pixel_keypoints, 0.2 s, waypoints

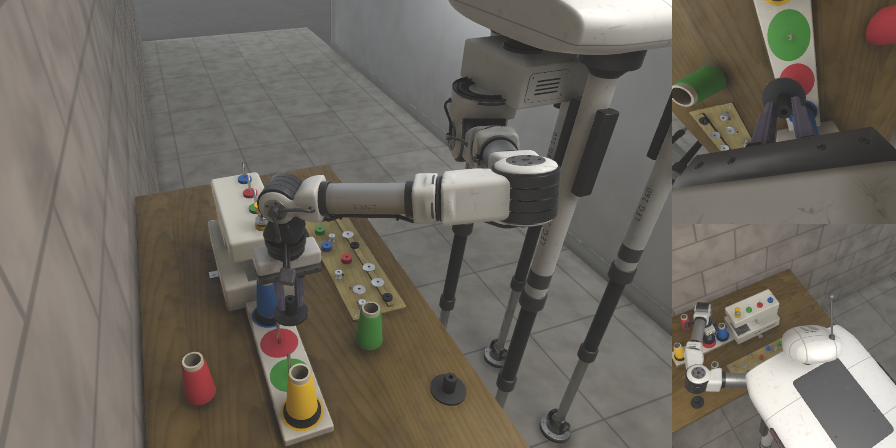R -85 141 909, 0 81 58, -94 19 -27, 22. Base. Camera 775, 0 -81 -58

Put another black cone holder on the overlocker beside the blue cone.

R437544503446618499436622506 B500499500
